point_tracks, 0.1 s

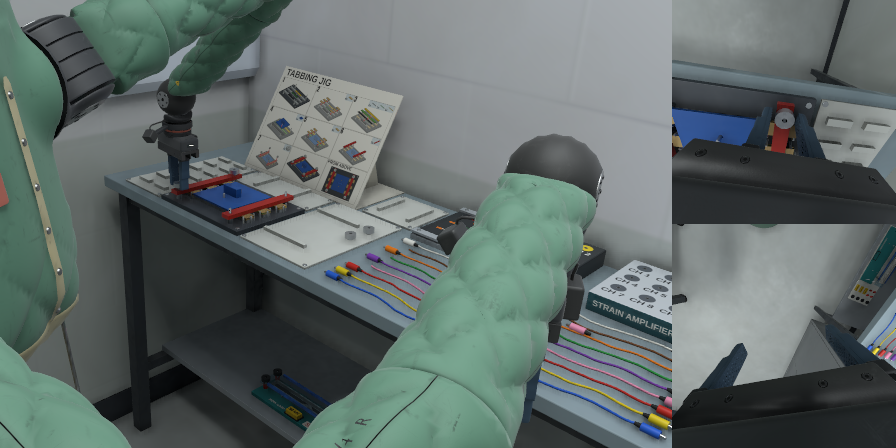R 186 153 758, -6 92 39, 19 -38 91, 110. L -376 -100 1781, -5 92 39, -66 -33 67, 33. Base. Camera 1500, 5 -92 -39
0: (535.9, 267.6, 0.711)
1: (519.2, 411.1, 0.700)
2: (514.9, 339.6, 0.817)
10: (176.6, 132.9, 1.733)
11: (172.5, 178.0, 1.799)
12: (184.1, 184.4, 1.763)
base: (0.000, 0.000, 0.000)

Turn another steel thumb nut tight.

0: (535.5, 267.3, 0.711)
1: (518.8, 410.9, 0.699)
2: (514.6, 339.3, 0.817)
10: (176.7, 132.8, 1.734)
11: (168.7, 179.2, 1.789)
12: (187.9, 182.9, 1.773)
